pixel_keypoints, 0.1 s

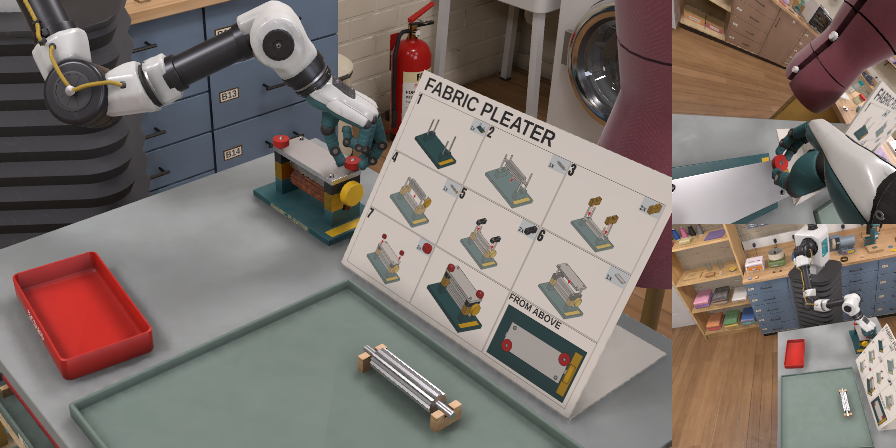R 23 -99 1452, 0 86 52, 100 0 1, 18, tips 15 32 124, 24 65 125, 6 64 125, -10 40 60, -21 40 54. Base. Camera 786, 0 -85 -52

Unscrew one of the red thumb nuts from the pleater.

R514289499507400498522398501t502517494i498490497m500492497r500501497l500500498 B500500500
